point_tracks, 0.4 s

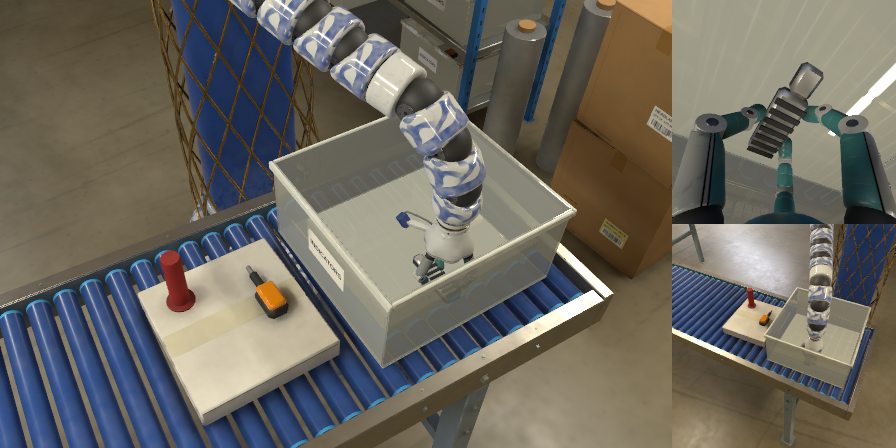R 201 102 1263, -1 68 73, 85 -38 37, 45, tips 0 -32 147, 25 16 146, -25 16 146. Camera 1818, 1 -68 -73
0: (449.0, 234.3, 1.175)
1: (426.9, 283.5, 1.251)
2: (453.7, 269.6, 1.275)
3: (0.000, -0.032, 0.147)
4: (0.025, 0.016, 0.146)
5: (-0.025, 0.016, 0.146)

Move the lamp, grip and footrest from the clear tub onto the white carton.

0: (451.0, 224.6, 1.156)
1: (433.4, 272.7, 1.236)
2: (450.9, 263.7, 1.252)
3: (0.000, -0.016, 0.141)
4: (0.015, 0.005, 0.142)
5: (-0.015, 0.004, 0.142)
